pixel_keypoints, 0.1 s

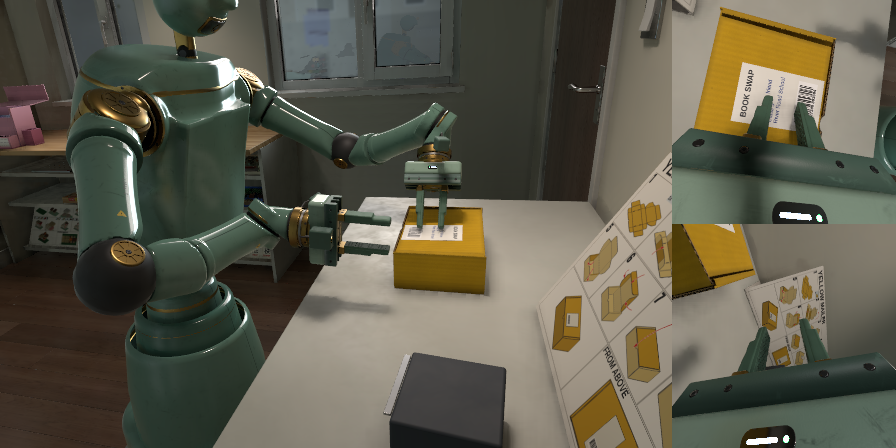R 77 19 764, 97 9 -22, 0 -92 -38, 40. L 188 -4 928, -10 97 -22, -96 -3 27, 30. Base. Camera 440, -6 -93 -37

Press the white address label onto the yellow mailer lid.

R476506500545540500546491500 L596411499579495500608496499 B500500500
